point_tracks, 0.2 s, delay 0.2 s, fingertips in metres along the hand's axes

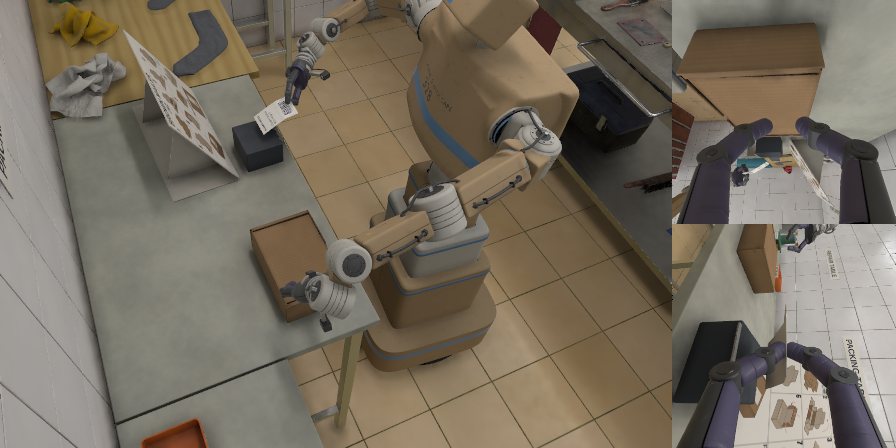R -132 -341 1552, -24 82 -52, -9 -55 -83, 0, tips 0 -4 145, 0 8 146. L -75 128 1216, -30 -1 96, -91 31 -28, 21, tips 0 19 146, 0 -19 147. Base. Camera 1189, 5 -60 -80
0: (299.3, 71.9, 1.614)
1: (288.3, 103.7, 1.560)
2: (287.2, 98.5, 1.544)
3 thumb: (0.000, -0.004, 0.145)
4 index: (0.000, 0.008, 0.146)
10: (314.9, 288.0, 1.102)
11: (291.9, 284.3, 1.211)
12: (309.4, 278.0, 1.222)
13 thumb: (0.000, 0.019, 0.146)
14 index: (0.000, -0.019, 0.147)
base: (0.000, 0.000, 0.000)

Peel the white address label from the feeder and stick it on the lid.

0: (300.5, 75.2, 1.603)
1: (289.5, 107.3, 1.549)
2: (288.4, 102.1, 1.533)
3 thumb: (0.000, 0.004, 0.141)
4 index: (0.000, -0.005, 0.140)
10: (311.8, 282.5, 1.108)
11: (291.3, 278.7, 1.218)
12: (304.0, 274.0, 1.227)
13 thumb: (0.000, 0.013, 0.146)
14 index: (0.000, -0.014, 0.147)
